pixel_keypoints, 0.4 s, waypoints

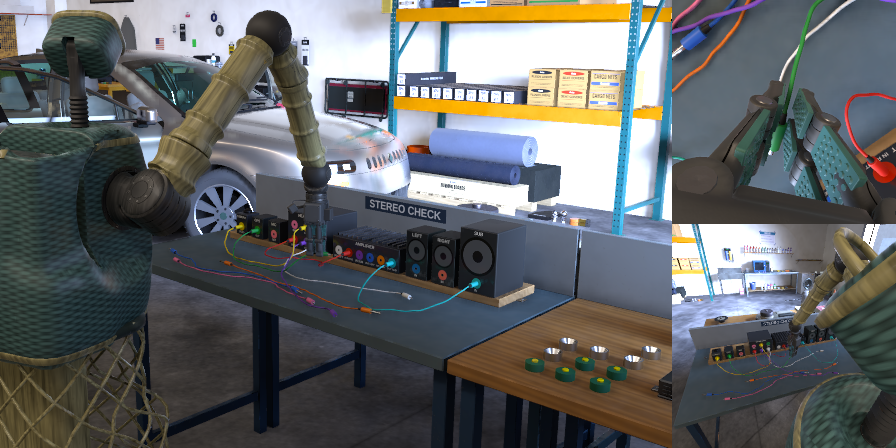R -60 76 2431, -1 98 22, 29 -20 93, 11. Camera 711, 1 -98 -22

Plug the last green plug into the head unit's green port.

R475458527475516529475514525
